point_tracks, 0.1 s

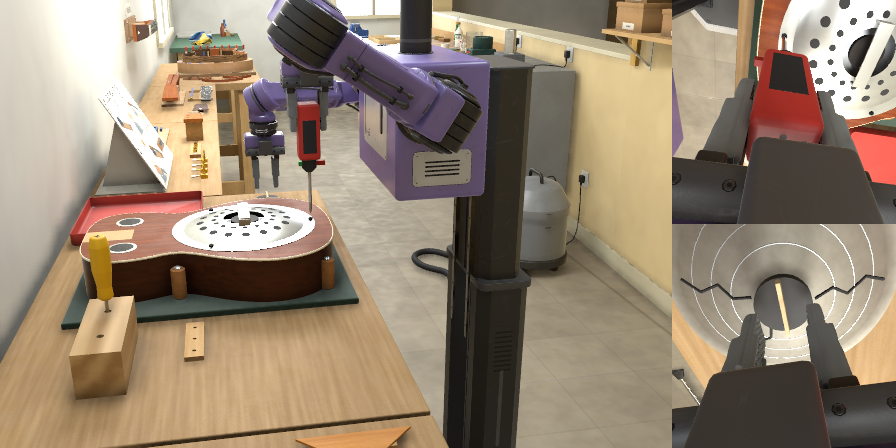R -173 -103 1806, 2 95 32, -99 7 -15, 36. L -54 -191 1395, 2 95 32, -99 7 -15, 46. Base. Camera 552, -2 -95 -32
0: (262.8, 133.5, 1.768)
1: (276.4, 180.6, 1.811)
2: (253.9, 182.0, 1.802)
10: (305.1, 59.3, 1.357)
11: (289.6, 124.0, 1.390)
12: (324.0, 122.4, 1.400)
base: (0.000, 0.000, 0.000)

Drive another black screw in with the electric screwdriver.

0: (263.0, 133.5, 1.768)
1: (276.6, 180.6, 1.811)
2: (254.1, 182.0, 1.802)
10: (305.5, 59.2, 1.357)
11: (292.6, 123.8, 1.391)
12: (321.7, 122.5, 1.399)
